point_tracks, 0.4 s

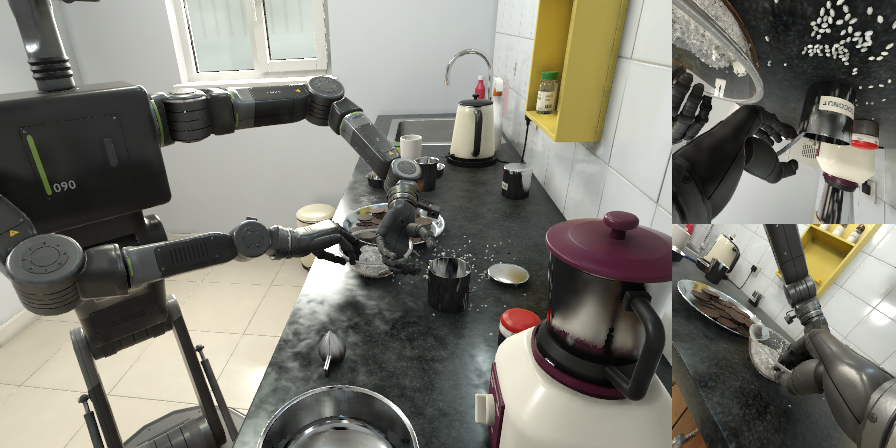R 17 72 909, 58 61 55, 71 -71 5, 0, tips 16 41 124, 22 54 125, 5 56 125, -12 62 121, -28 52 109. L 157 59 786, 30 34 -89, 56 -82 -12, 36, tips 15 -21 125, 21 -72 125, 4 -72 125, -12 -73 122, -28 -75 109. Camera 1410, -6 -90 -42
0: (308.6, 222.3, 0.844)
1: (339.8, 260.3, 0.909)
2: (346.5, 253.6, 0.910)
3: (0.016, 0.041, 0.124)
4: (0.022, 0.054, 0.125)
5: (0.005, 0.056, 0.125)
6: (-0.012, 0.062, 0.121)
7: (-0.028, 0.052, 0.109)
10: (393.0, 232.2, 0.893)
11: (429.7, 243.0, 0.782)
12: (411.6, 267.9, 0.789)
13: (0.015, -0.021, 0.125)
14: (0.021, -0.072, 0.125)
15: (0.004, -0.072, 0.125)
16: (-0.012, -0.073, 0.122)
17: (-0.028, -0.075, 0.109)

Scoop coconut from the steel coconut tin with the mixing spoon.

0: (308.6, 222.3, 0.844)
1: (339.7, 260.2, 0.909)
2: (346.4, 253.5, 0.910)
3: (0.022, 0.064, 0.114)
4: (0.019, 0.032, 0.114)
5: (0.005, 0.051, 0.123)
6: (-0.011, 0.059, 0.121)
10: (393.3, 232.2, 0.893)
11: (430.0, 243.0, 0.783)
12: (411.9, 268.0, 0.789)
13: (0.015, -0.021, 0.124)
14: (0.021, -0.071, 0.125)
17: (-0.028, -0.076, 0.109)
